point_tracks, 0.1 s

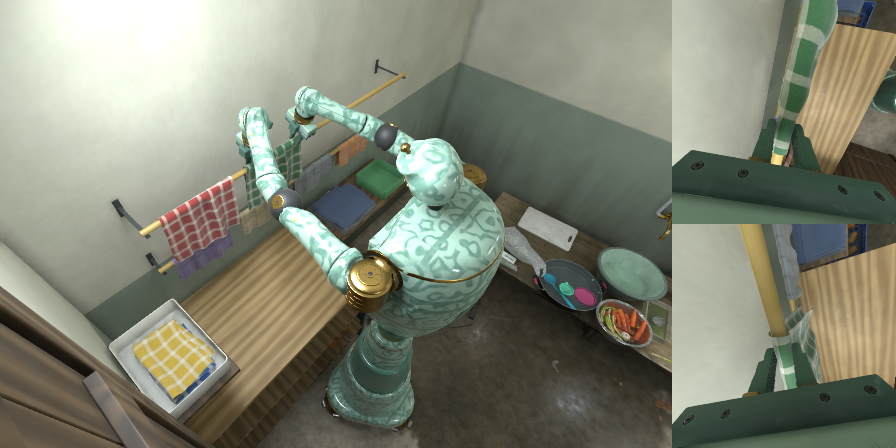R -153 -318 1331, -32 40 86, 68 73 -8, 23. L -291 -204 1228, -23 49 84, 72 67 -19, 23. Base. Camera 2275, 4 -65 -76
0: (301.9, 117.2, 1.228)
1: (290.4, 134.0, 1.333)
2: (297.9, 142.1, 1.329)
10: (252.1, 140.4, 1.127)
11: (255.1, 168.1, 1.224)
12: (246.8, 160.1, 1.232)
base: (0.000, 0.000, 0.000)

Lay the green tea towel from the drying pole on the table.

0: (302.2, 116.3, 1.224)
1: (290.7, 133.4, 1.329)
2: (298.0, 141.1, 1.325)
10: (252.2, 139.5, 1.124)
11: (254.9, 167.0, 1.221)
12: (247.0, 159.5, 1.229)
